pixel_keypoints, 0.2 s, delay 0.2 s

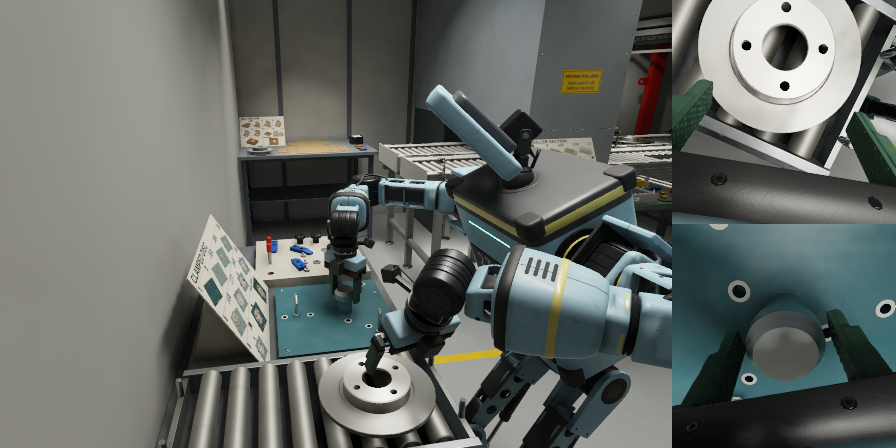R 25 194 1154, 1 94 34, 76 21 -61, 68. L 112 224 709, -17 70 70, 91 -15 38, 110. Base. Camera 622, -1 -94 -34

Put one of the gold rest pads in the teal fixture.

R508519488499574482518585495 L586638500 B500500500
